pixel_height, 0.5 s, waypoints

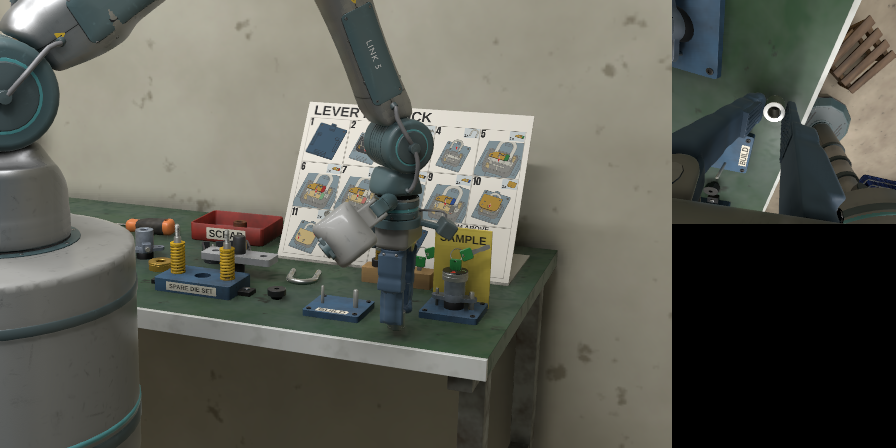R 88 486 1391, 0 100 0, -35 0 -94, 24. Base. Camera 518, 0 25 97, 100 -1 0

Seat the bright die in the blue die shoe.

R345261104504500490490
